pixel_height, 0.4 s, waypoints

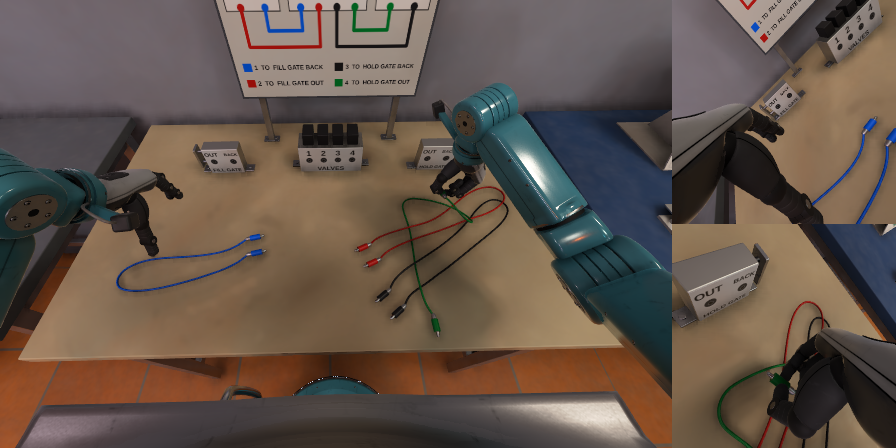R 233 470 391, -42 91 -7, 89 42 18, 0, tips 18 36 106, 19 56 108, 6 45 62. L -301 389 271, 0 100 0, 2 0 -100, 96, tips 15 12 123, 21 -106 124, 4 -106 125. Base. Head -1 56. Camera 521, 0 83 56, 100 0 0

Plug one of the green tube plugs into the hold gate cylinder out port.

R437189052501527500501t502518489i503481486m500500501 L163219131 E501499
